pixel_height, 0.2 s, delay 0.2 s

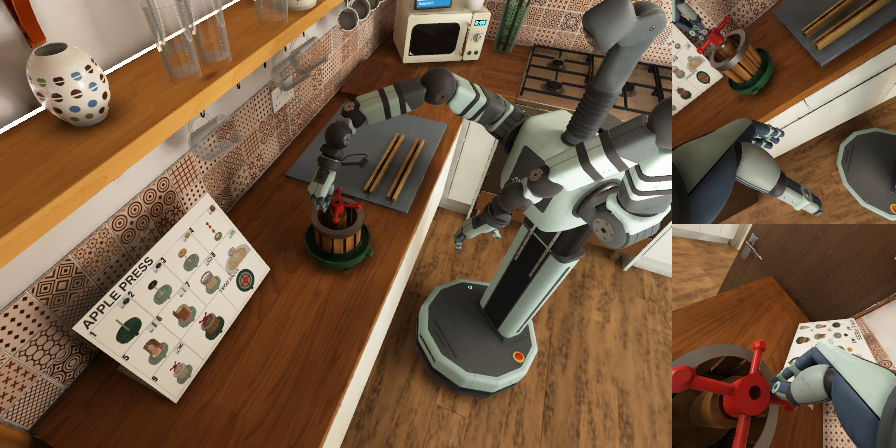R -40 750 721, 1 100 -2, -54 -1 -84, 0, tips 13 34 104, 14 43 105, 6 36 57, -8 34 51. L 375 781 635, 39 92 9, 91 -37 -17, 81, tips 13 10 103, 18 -89 104, 3 -89 105, -11 -90 102. Base. Camera 941, -1 75 66, 100 1 0

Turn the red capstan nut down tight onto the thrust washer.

R331194192500500500500t500505499i501495498m500500500r500500500 L477237161500500500500 B500500500
